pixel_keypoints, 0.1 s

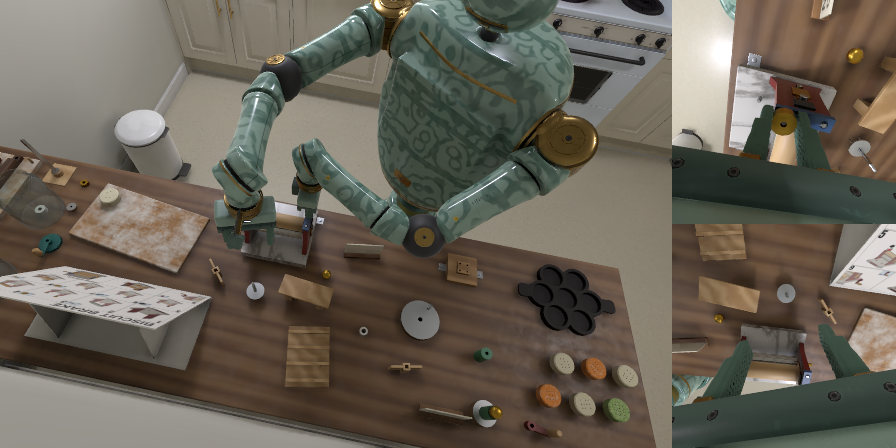R -184 35 789, -11 56 82, -98 9 -20, 72. L -68 -40 987, -7 48 87, -16 86 -49, 24. Base. Camera 1014, 8 -48 -87

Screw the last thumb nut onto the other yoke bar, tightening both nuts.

R409473501 L474437499469482502476470496 B500500500
